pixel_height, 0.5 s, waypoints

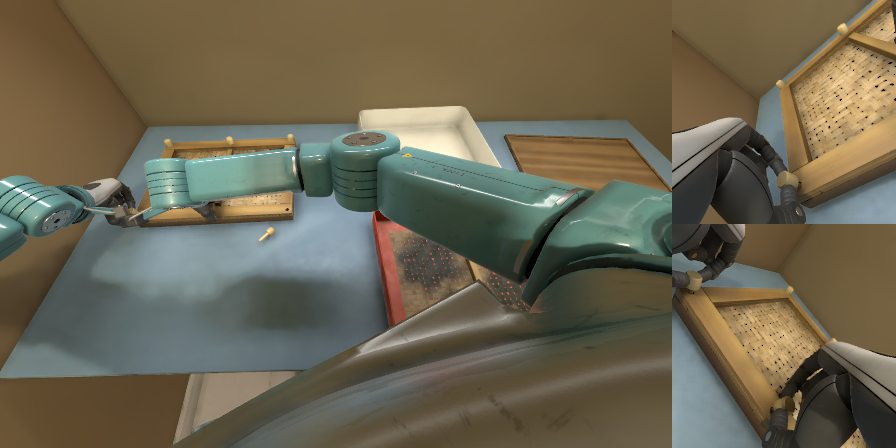R -287 475 343, 0 100 0, -33 0 95, 5, tips 18 32 106, 18 60 108, 6 45 63. L -468 472 330, -7 100 7, 32 9 -94, 4, tips 18 -33 107, 19 -59 108, 6 -45 63. Base. Head -26 57. Camera 513, 0 84 54, 100 0 0

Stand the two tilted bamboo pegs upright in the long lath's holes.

R214211032500500499495t502516491i504480486m500500500 L134216032499500500496t503480487i504520488m500500500 B500500500
